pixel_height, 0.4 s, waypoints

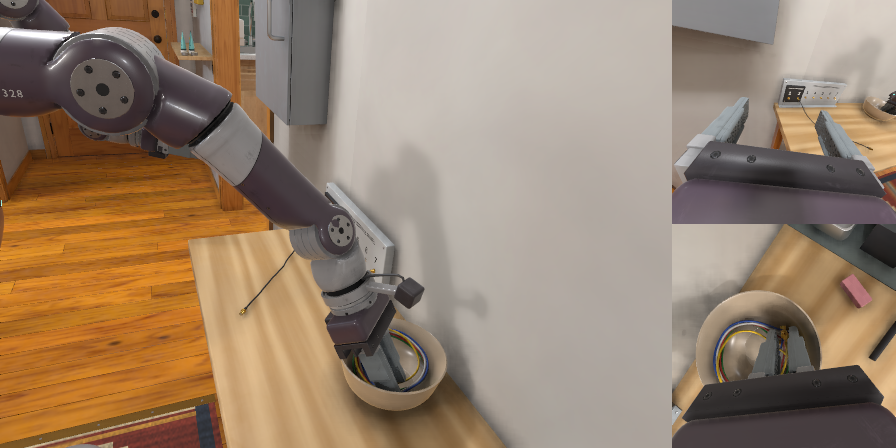R 105 452 442, 46 86 -20, -41 1 -91, 16. L -266 314 960, 98 18 5, 5 -4 -100, 94. Base. Camera 499, 3 45 89, 100 -7 0

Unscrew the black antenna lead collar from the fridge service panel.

R379336101497493491500 L204145186 B500500500
